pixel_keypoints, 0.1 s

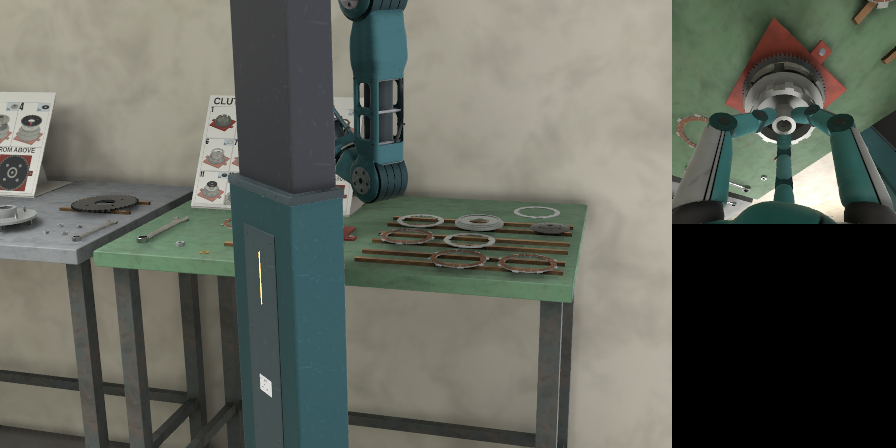R -54 -54 1986, -1 97 24, -16 23 -96, 21, tips 0 -19 151, 16 9 152, -16 10 151. Base. Camera 1404, -3 -96 -26

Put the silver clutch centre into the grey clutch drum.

R476384501476463497474466504t500512494i484489490m516487490 B500500500
